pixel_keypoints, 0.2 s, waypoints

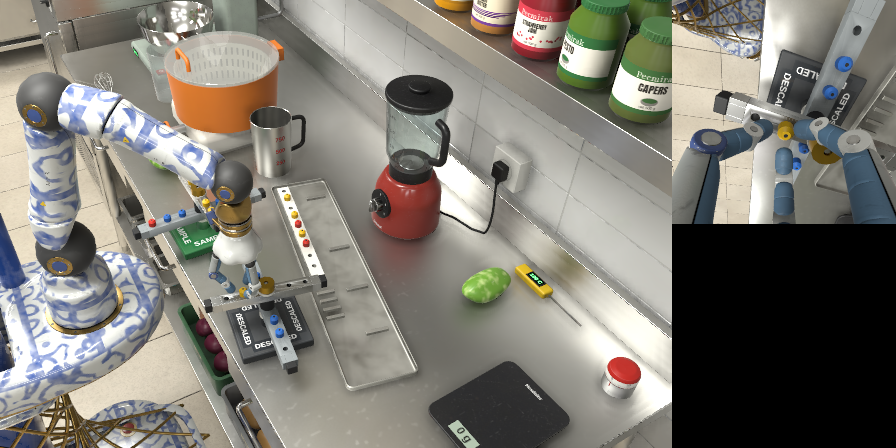R -183 120 1325, -2 76 65, 99 -8 12, 24, tips 0 -20 147, 17 10 147, -18 10 147. Base. Camera 1107, 2 -76 -65

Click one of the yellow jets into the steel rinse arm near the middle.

R401522500396591500416589500t500502500i499500500m501499500 B500500500
